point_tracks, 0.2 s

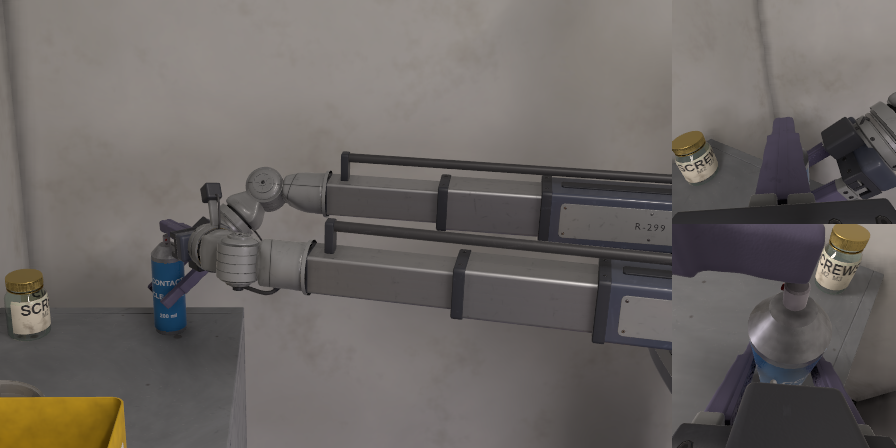R -279 111 1697, -70 70 -13, -48 -33 81, 50. L -263 4 1653, -54 -19 82, 84 -18 51, 0. Camera 796, 1 -93 -37
0: (214.8, 239.2, 1.713)
1: (169.4, 300.2, 1.668)
2: (154.3, 283.6, 1.726)
10: (200.9, 241.1, 1.555)
11: (173.3, 224.2, 1.658)
12: (161.6, 226.6, 1.648)

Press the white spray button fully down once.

0: (215.0, 239.3, 1.713)
1: (173.0, 303.9, 1.657)
2: (151.4, 280.4, 1.738)
10: (202.0, 239.5, 1.548)
11: (174.0, 219.5, 1.649)
12: (162.3, 221.9, 1.639)
